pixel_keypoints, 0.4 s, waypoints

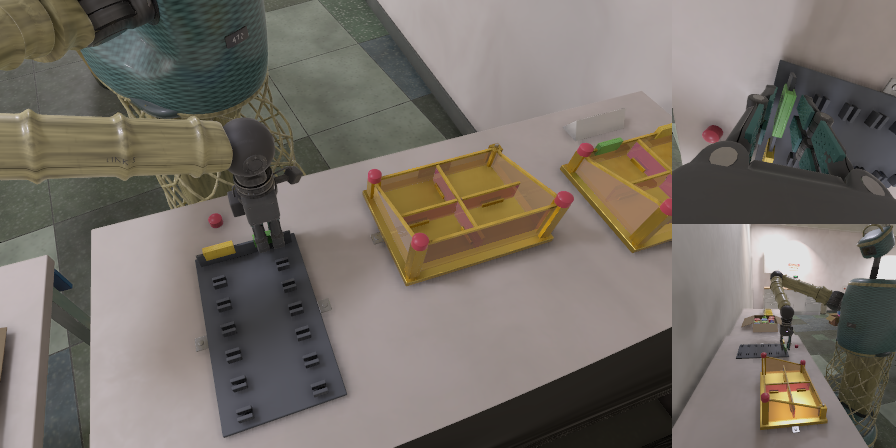R -131 20 824, 2 58 81, 31 77 -56, 30. Base. Camera 736, -1 -58 -82

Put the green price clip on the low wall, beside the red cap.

R421455500430508490433519510 B500500501
